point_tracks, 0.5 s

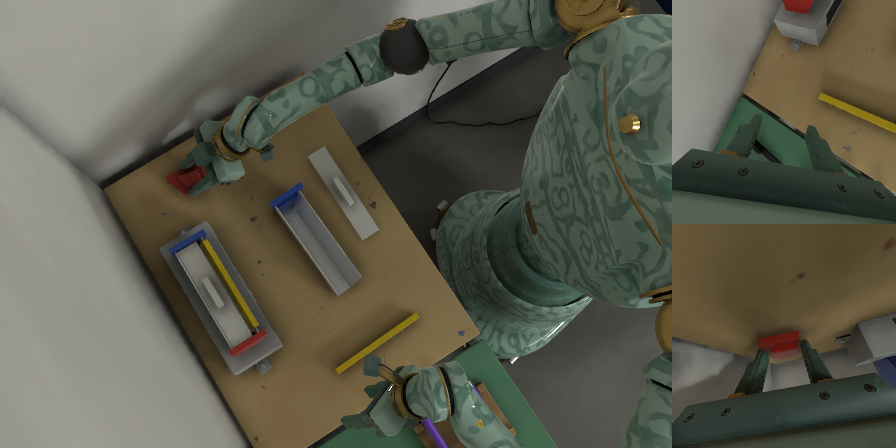R -276 -90 1381, -65 41 64, 36 91 -21, 45. L 42 304 1201, -55 30 78, 56 -56 61, 61. Base. Camera 2206, -1 -22 -97
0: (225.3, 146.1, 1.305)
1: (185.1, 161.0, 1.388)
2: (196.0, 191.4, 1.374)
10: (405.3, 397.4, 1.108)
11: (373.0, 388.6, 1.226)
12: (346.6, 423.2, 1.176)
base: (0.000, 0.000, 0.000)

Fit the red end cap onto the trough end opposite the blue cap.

0: (247.5, 137.7, 1.251)
1: (217.7, 138.2, 1.353)
2: (213.3, 168.5, 1.338)
10: (405.5, 397.4, 1.108)
11: (373.1, 388.6, 1.226)
12: (346.7, 423.2, 1.176)
